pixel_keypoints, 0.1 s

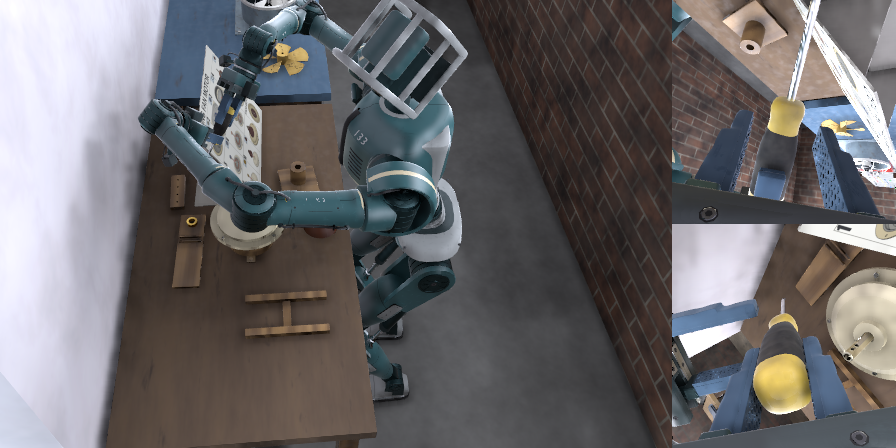R -279 -260 1554, -43 89 16, 39 2 92, 29. L -311 -219 1536, 37 5 93, -82 -45 35, 46. Base. Camera 1371, 3 -64 -76

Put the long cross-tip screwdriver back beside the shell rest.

R407277500386342508390344491 L350354511368360510388376510 B500500500
